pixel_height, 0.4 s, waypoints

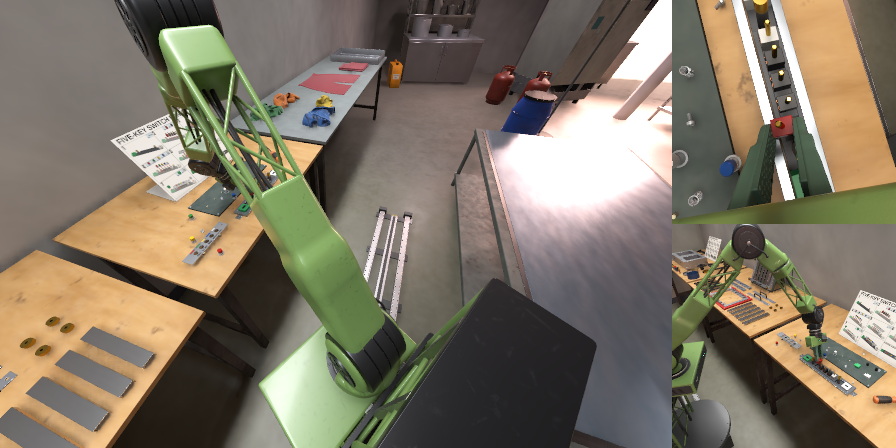R -383 634 779, 30 88 36, 92 -18 -34, 21. Base. Camera 676, 0 74 68, 100 0 0

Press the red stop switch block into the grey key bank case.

R251192037503494504491 B500500500
